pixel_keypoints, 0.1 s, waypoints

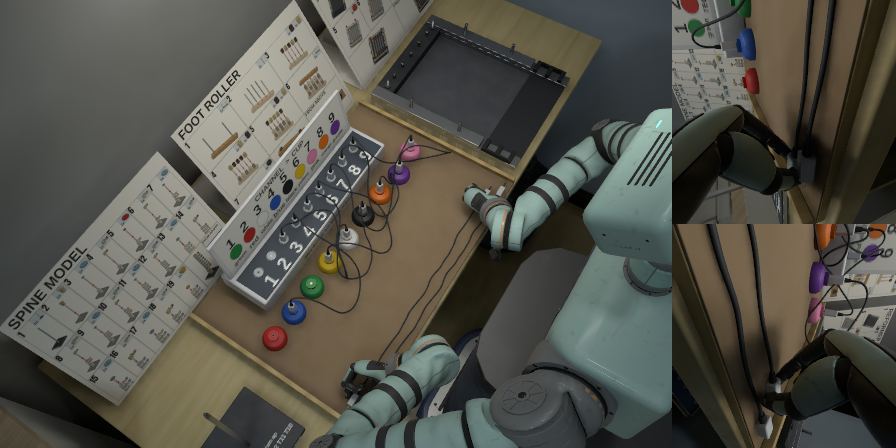R 332 -64 1407, 45 -21 87, -81 -51 30, 4, tips 13 27 105, 13 51 106, 5 37 62. L 36 339 1226, -37 84 40, 81 50 -30, 4, tips 11 -28 105, 13 -51 106, 6 -37 63. Base. Camera 1273, -5 -44 -90

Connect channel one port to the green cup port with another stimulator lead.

R633471499650459500643453499t500503500i501493499m500500500 L542688500521760501513753499t502493498i501507498m500500499 B500500500
